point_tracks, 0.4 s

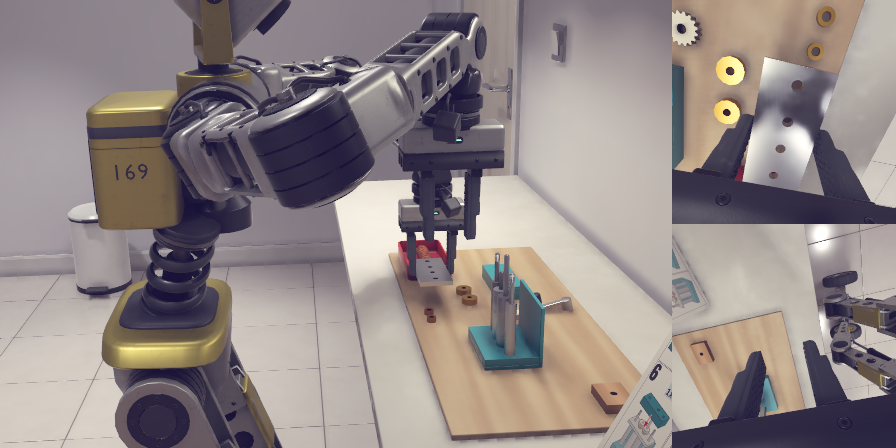R 129 5 967, 2 96 29, -100 4 -4, 36. L 168 76 1498, 2 96 29, -100 4 -4, 56. Base. Camera 581, -3 -96 -29
0: (449.6, 122.9, 0.933)
1: (472.5, 226.2, 0.969)
2: (423.7, 228.1, 0.966)
10: (430.9, 200.7, 1.463)
11: (409.0, 267.0, 1.496)
12: (451.5, 265.2, 1.499)
base: (0.000, 0.000, 0.000)

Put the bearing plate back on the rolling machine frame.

0: (449.9, 122.8, 0.932)
1: (472.7, 226.1, 0.968)
2: (423.9, 228.0, 0.966)
10: (455.9, 160.0, 1.382)
11: (435.3, 231.0, 1.416)
12: (474.1, 229.4, 1.418)
